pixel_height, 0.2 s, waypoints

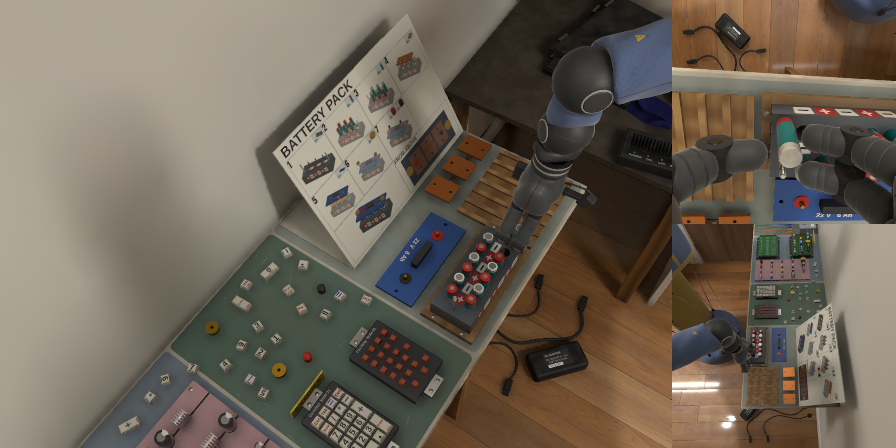R 248 991 618, -9 100 -2, -59 -7 -81, 23, tips 0 -24 159, 15 22 160, -15 22 160. Base. Camera 1092, -8 83 55, 100 9 0

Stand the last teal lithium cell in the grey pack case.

R520231091497501494499t500500500i500500500m500500500 B500500500
